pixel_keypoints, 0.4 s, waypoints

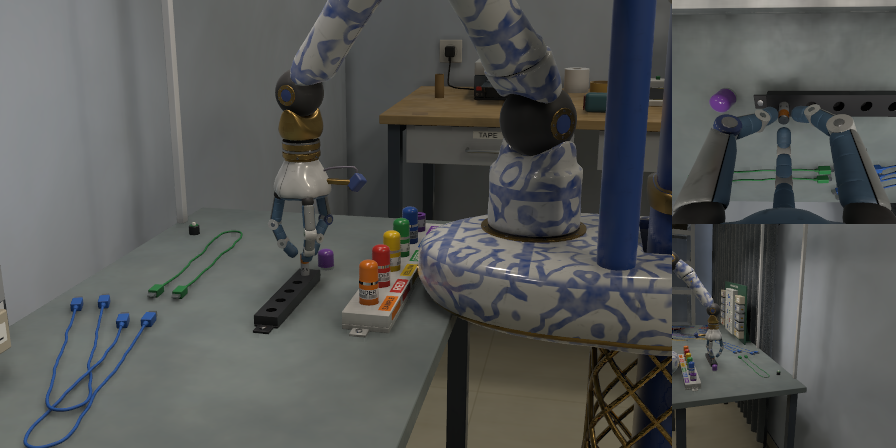R -51 40 1412, 2 96 29, -72 21 -66, 20, tips 0 -17 147, 16 9 147, -16 9 147. Base. Camera 489, -2 -96 -28

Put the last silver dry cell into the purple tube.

R465431500473537495463540505t500510497i489494496m511494496 B500500500
